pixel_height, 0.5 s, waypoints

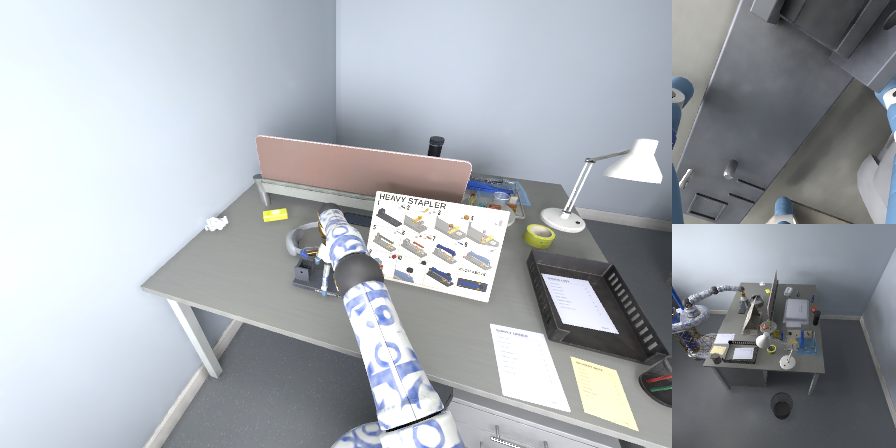R -13 743 683, 2 100 0, 31 0 95, 142, tips 0 -82 147, 71 41 146, -71 41 147. Base. Head -7 38. Camera 776, 0 61 79, 100 0 0

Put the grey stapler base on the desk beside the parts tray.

R331277012500500500500t500501500i499499500m502499500 B500500500
